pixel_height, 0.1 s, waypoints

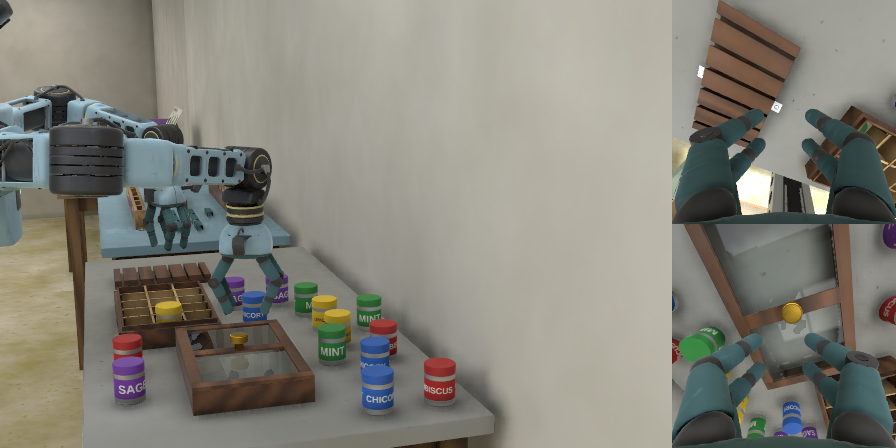R -149 394 1360, -1 100 1, -100 -1 3, 43, tips 18 -30 131, 19 29 131, -19 29 131, -19 -29 131. L -372 396 1860, 0 100 0, 67 0 -75, 42, tips 19 30 131, 19 -29 131, -19 -29 131, -19 29 131. Base. Camera 502, 0 19 98, 100 1 0

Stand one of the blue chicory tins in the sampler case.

R283313105498512499501t500500500i500500500m500500500r500500500 L167240106500501500501t500500500i500499500m500499500r500501500
